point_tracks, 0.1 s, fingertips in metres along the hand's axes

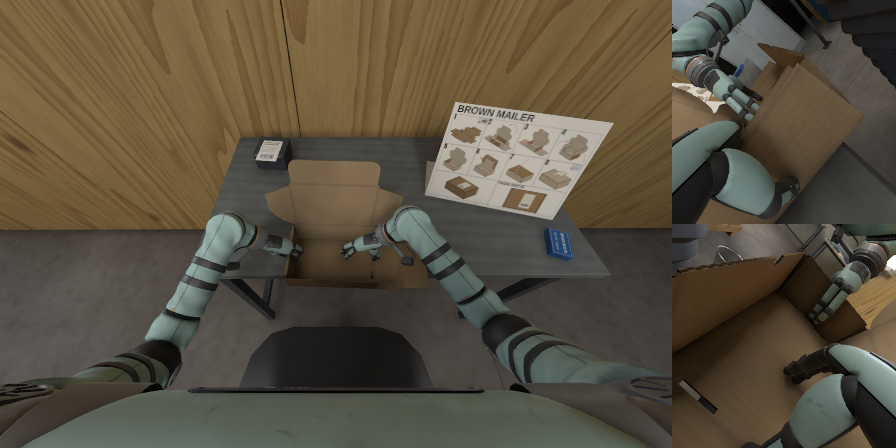R 76 98 671, -2 55 83, -100 -6 2, 76, tips 16 1 102, 18 89 104, 3 90 105. L -135 95 662, 10 43 90, -99 3 10, 6, tips 13 -40 100, 16 -57 107, 4 -58 107. Base. Head 0 53. Camera 1426, 0 -56 -83
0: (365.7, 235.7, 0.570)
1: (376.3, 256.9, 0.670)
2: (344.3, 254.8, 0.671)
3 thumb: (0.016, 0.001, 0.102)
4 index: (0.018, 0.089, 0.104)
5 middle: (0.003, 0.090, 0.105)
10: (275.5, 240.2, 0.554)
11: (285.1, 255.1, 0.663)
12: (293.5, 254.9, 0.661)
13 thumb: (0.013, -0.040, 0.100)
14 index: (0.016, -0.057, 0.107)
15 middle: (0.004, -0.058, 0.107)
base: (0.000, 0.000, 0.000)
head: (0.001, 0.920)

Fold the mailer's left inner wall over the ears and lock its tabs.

0: (366.9, 238.3, 0.582)
1: (378.3, 259.1, 0.681)
2: (345.3, 256.9, 0.684)
3 thumb: (0.016, -0.015, 0.100)
4 index: (0.018, 0.089, 0.105)
5 middle: (0.003, 0.079, 0.107)
10: (272.8, 239.2, 0.554)
11: (283.9, 254.3, 0.662)
12: (290.5, 254.2, 0.660)
13 thumb: (0.015, -0.051, 0.094)
14 index: (0.016, -0.032, 0.097)
15 middle: (0.004, -0.043, 0.101)
